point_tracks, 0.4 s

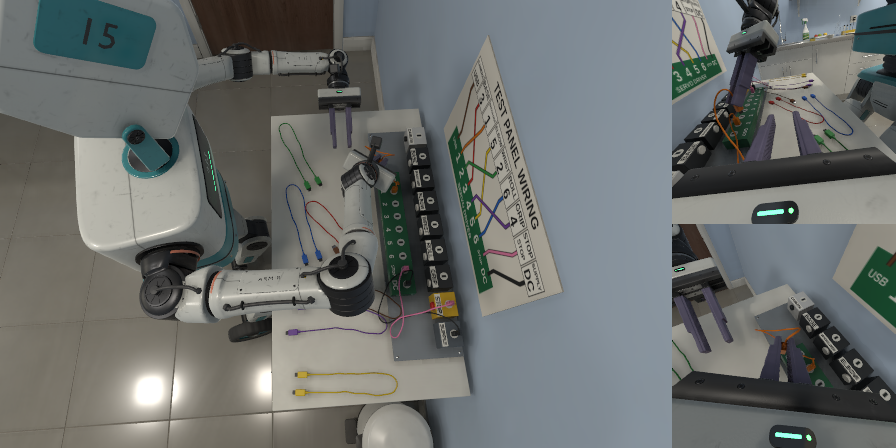R 131 -184 1057, 32 -33 89, 85 52 -11, 11. L 19 -244 1099, 6 99 -10, -100 6 -3, 33. Base. Camera 1069, 1 -36 -93
0: (370.5, 167.9, 0.950)
1: (375.4, 157.0, 1.058)
2: (384.6, 162.4, 1.055)
10: (338.7, 104.4, 1.111)
11: (332.4, 142.9, 1.098)
12: (349.9, 142.0, 1.099)
base: (0.000, 0.000, 0.000)

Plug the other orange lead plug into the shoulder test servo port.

0: (386.9, 158.9, 0.963)
1: (404.2, 161.0, 1.064)
2: (407.6, 166.5, 1.058)
10: (338.6, 104.6, 1.111)
11: (332.4, 143.1, 1.098)
12: (349.8, 142.2, 1.100)
